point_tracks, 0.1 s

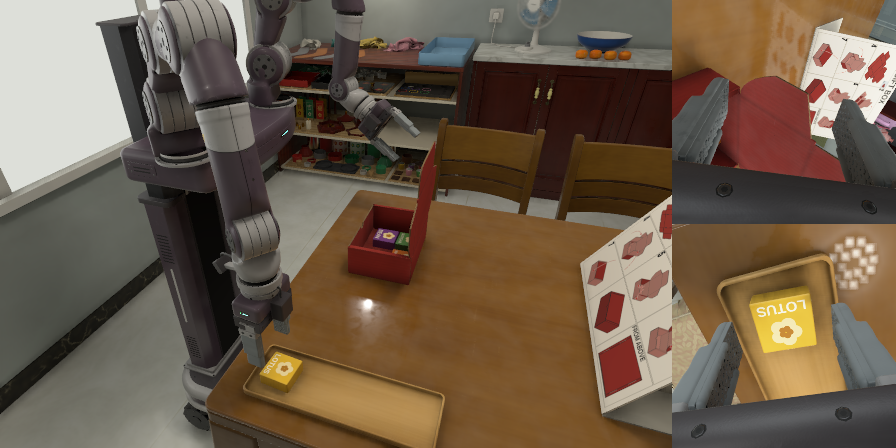R -114 202 741, 2 84 54, 43 -49 76, 69. L 179 -208 1137, 71 70 -8, 51 -59 -63, 80. Base. Camera 1432, -3 -85 -53
0: (260.4, 287.4, 0.676)
1: (253.6, 359.9, 0.707)
2: (282.1, 323.6, 0.774)
10: (370.1, 112.9, 1.146)
11: (414.6, 130.2, 1.105)
12: (391.6, 156.8, 1.168)
base: (0.000, 0.000, 0.000)

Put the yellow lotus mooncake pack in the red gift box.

0: (264.3, 293.3, 0.678)
1: (257.4, 365.3, 0.708)
2: (285.5, 328.6, 0.776)
10: (370.0, 112.9, 1.146)
11: (414.5, 130.1, 1.105)
12: (391.5, 156.8, 1.168)
